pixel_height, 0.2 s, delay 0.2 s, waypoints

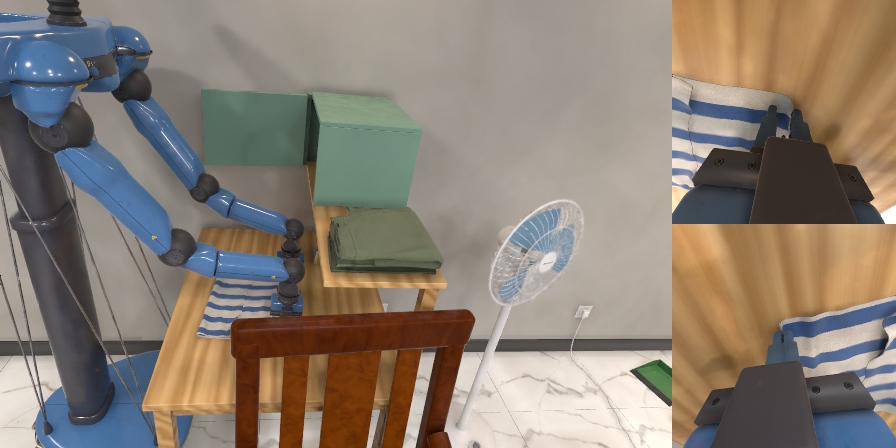R -68 919 988, -7 100 -1, -99 -7 -9, 3. L -78 919 1227, -3 100 0, 99 3 11, 22. Base. Camera 932, 5 47 88, 99 -10 0

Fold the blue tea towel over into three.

R282329011500500500497 L285283011500500501489 B500499500
